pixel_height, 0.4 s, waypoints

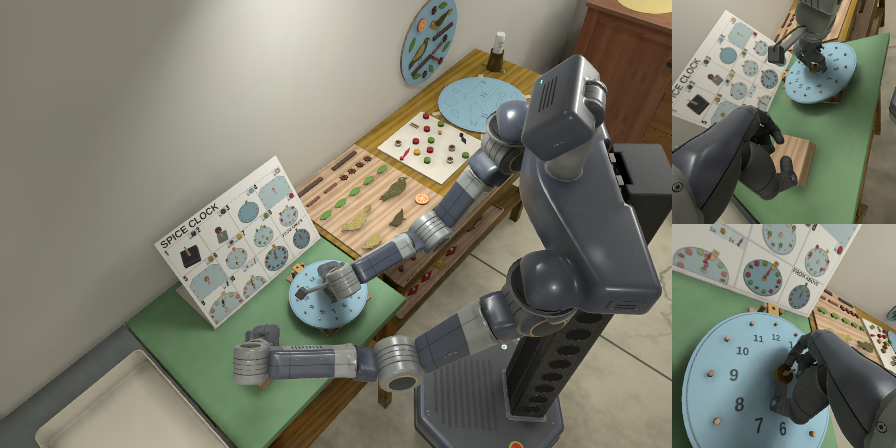R -100 1250 778, 0 100 0, -31 0 95, 12, tips 18 28 106, 17 65 108, 7 45 63, -10 42 56, -22 42 51. L -217 1139 539, 0 100 0, 6 0 -100, 9, tips 17 -30 106, 18 -64 108, 7 -44 74, -10 -40 66, -21 -39 60. Base. Camera 1296, -5 77 63, 100 7 0

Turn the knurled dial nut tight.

R329291046500567500504t500497500i499503500m500500500r500499501l500500500 L275354157500500500501t500500500i500500500m500500500r500500500l500500500 B500500500
